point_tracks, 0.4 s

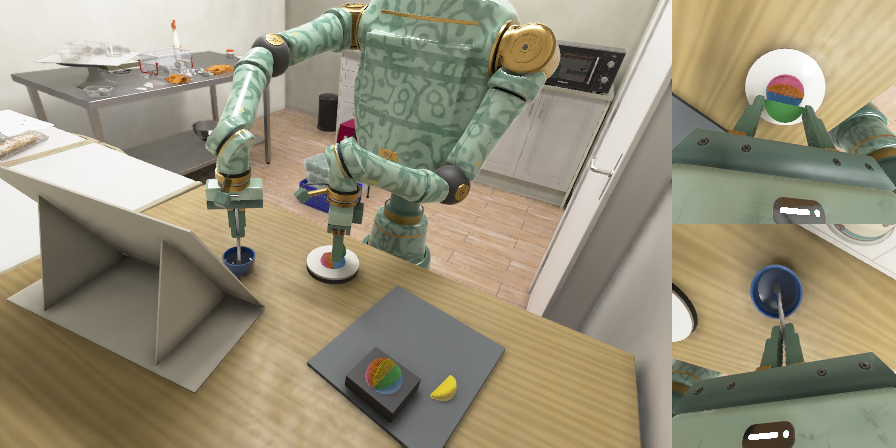R -217 15 838, -9 81 58, -98 4 -21, 6. L 4 53 843, -8 84 54, 9 -53 84, 54. Base. Camera 554, 7 -84 -54
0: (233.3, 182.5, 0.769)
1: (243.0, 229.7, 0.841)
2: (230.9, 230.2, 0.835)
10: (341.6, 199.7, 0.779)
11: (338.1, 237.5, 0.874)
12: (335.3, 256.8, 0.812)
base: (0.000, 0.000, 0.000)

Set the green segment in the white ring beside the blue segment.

0: (233.3, 182.5, 0.769)
1: (241.7, 229.7, 0.840)
2: (232.3, 230.2, 0.836)
10: (341.1, 205.6, 0.786)
11: (338.0, 242.9, 0.881)
12: (335.3, 261.8, 0.820)
